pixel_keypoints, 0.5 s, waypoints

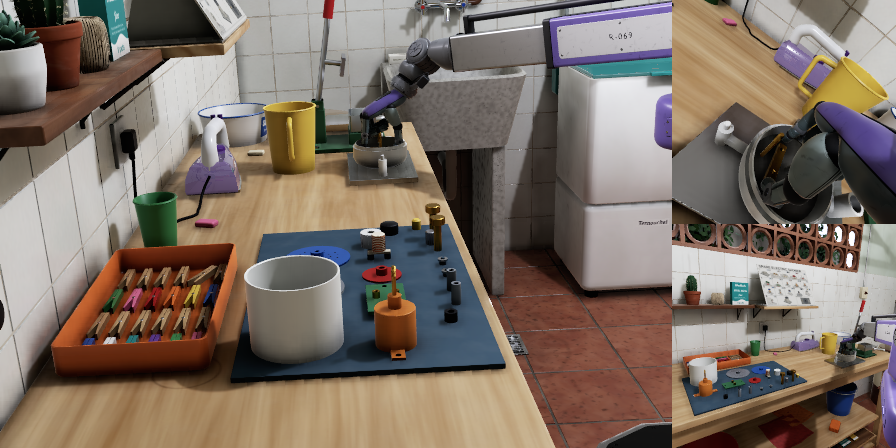R 97 -172 1927, 4 98 20, -100 4 -1, 30, tips 16 12 122, 16 82 123, 7 32 70, -8 29 66, -17 31 57. Base. Camera 513, -6 -95 -32

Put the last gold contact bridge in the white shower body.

R541289470554369472530372470t499492500i499492500m499504516r499503512l499501514 B500500500
